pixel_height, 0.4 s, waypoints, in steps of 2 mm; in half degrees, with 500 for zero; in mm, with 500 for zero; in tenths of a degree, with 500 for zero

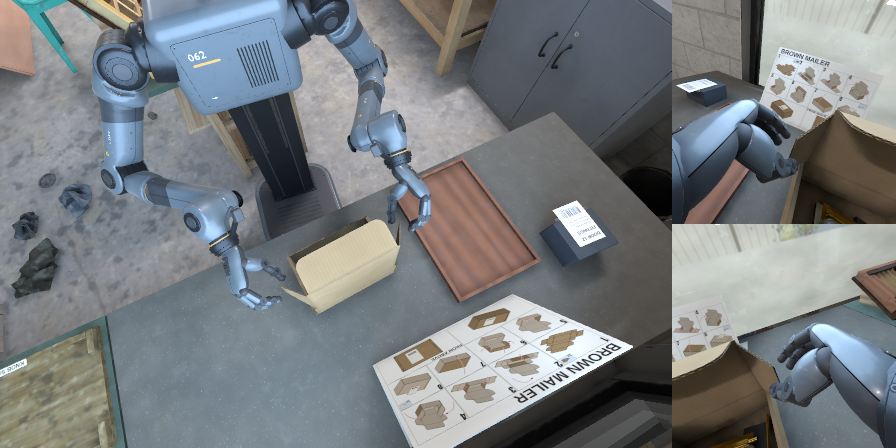R -183 701 139, 74 66 -14, -17 -2 -99, 33, tips 17 22 124, 26 72 125, 6 71 124, -15 72 121. L 112 712 296, -30 67 -68, -91 2 42, 33, tips 17 -22 124, 26 -72 125, 6 -71 125, -15 -71 121. Base. Camera 1690, -6 92 38, 100 7 0

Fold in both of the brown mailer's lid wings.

R272302488501476488511t500495500i500504500m500506500r499505500 L415227484490523508511t500506500i501495500m500494500r499494500 B500500500
